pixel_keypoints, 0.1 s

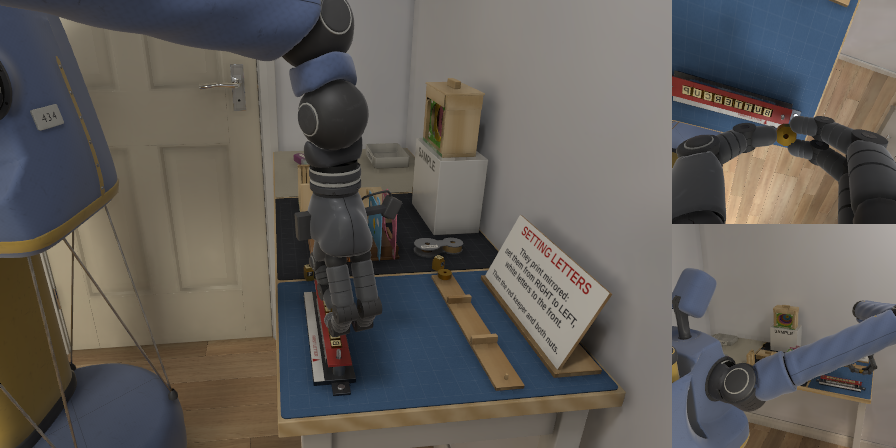R 5 121 660, 3 92 40, 34 37 -87, 13, tips 0 -19 158, 15 16 160, -15 16 160. Base. Camera 481, 0 -91 -41

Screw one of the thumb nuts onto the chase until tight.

R495522506494639497500651514t500505498i500495498m500497499 B500500500
